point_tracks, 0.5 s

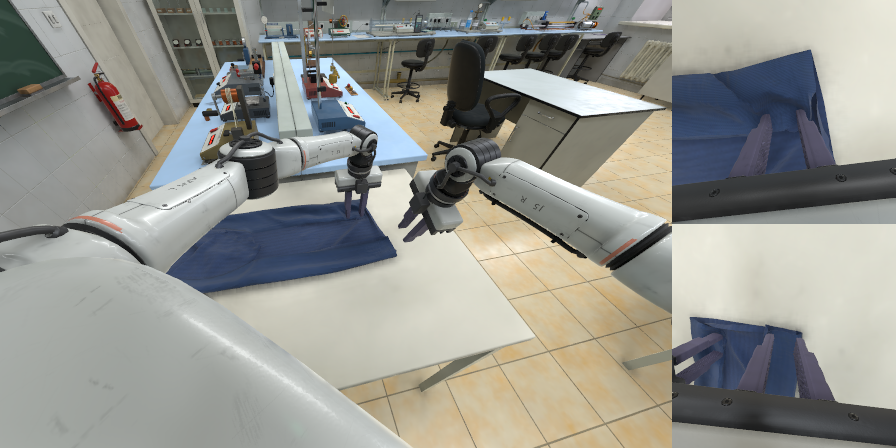R 185 19 587, -13 47 87, 20 88 -44, 29. L 62 -37 752, -1 66 75, 98 -15 14, 35. Base. Head 32 46. Camera 1336, 0 -70 -72
0: (428.1, 205.9, 0.482)
1: (402.4, 222.2, 0.597)
2: (408.7, 238.9, 0.576)
10: (356.5, 183.6, 0.662)
11: (361.3, 210.7, 0.756)
12: (345.6, 213.0, 0.749)
base: (0.000, 0.000, 0.000)
head: (0.558, 0.801)

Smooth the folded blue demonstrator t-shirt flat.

0: (428.1, 205.9, 0.482)
1: (402.3, 222.2, 0.597)
2: (408.7, 238.9, 0.576)
10: (358.0, 174.0, 0.640)
11: (362.7, 202.6, 0.735)
12: (346.6, 205.0, 0.727)
